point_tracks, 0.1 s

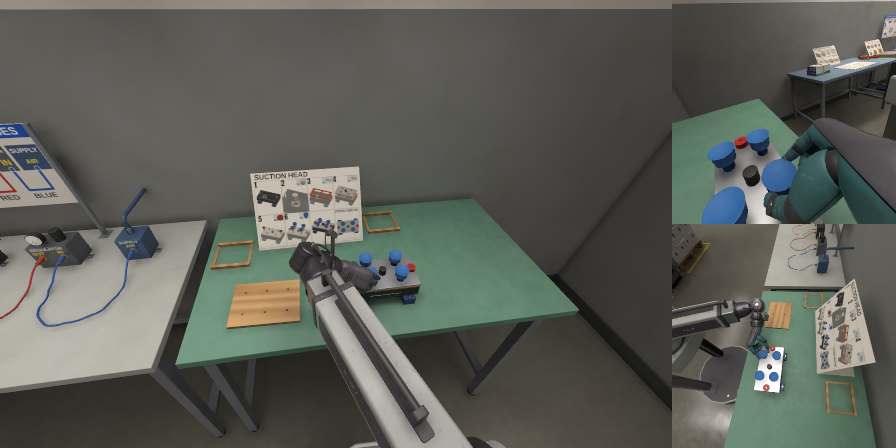R 105 152 814, 45 18 88, 80 37 -48, 18, tips 15 21 123, 15 73 123, 7 35 85, -9 31 76, -19 32 69. Base. Camera 1612, 0 -77 -63
0: (354.4, 272.2, 0.709)
1: (364.2, 270.2, 0.824)
2: (375.0, 275.9, 0.805)
3: (0.015, 0.021, 0.123)
4: (0.015, 0.073, 0.123)
5: (0.007, 0.035, 0.085)
6: (-0.009, 0.031, 0.076)
7: (-0.019, 0.032, 0.069)
base: (0.000, 0.000, 0.000)

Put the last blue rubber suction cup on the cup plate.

0: (354.5, 272.6, 0.710)
1: (366.2, 271.6, 0.821)
2: (372.8, 275.1, 0.810)
3: (0.015, 0.025, 0.122)
4: (0.015, 0.070, 0.122)
6: (-0.008, 0.030, 0.075)
7: (-0.017, 0.032, 0.069)
